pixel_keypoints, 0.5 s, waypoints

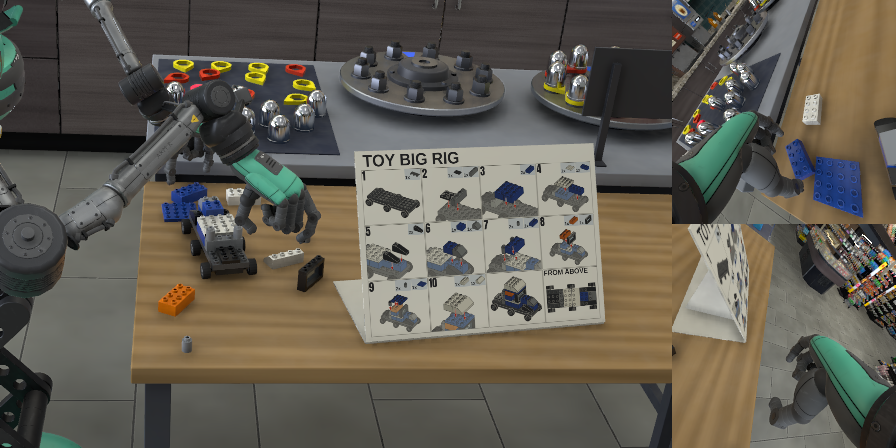R -87 16 1624, -8 88 46, 97 18 -17, 39, tips 15 10 115, 15 84 116, 6 43 74, -10 41 66, -21 39 59. L -279 -99 2132, -9 88 46, -68 29 -68, 50, tips 15 -3 124, 15 -91 125, 7 -44 75, -10 -40 66, -22 -39 60. Base. Camera 969, 8 -89 -46

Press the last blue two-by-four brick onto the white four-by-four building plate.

R445403500419510500461522500t500500500i501500501m500500500r500500499l499500499 L355360508342453509366439507t500500500i501501500m500500500r500500501l500500500 B500500500
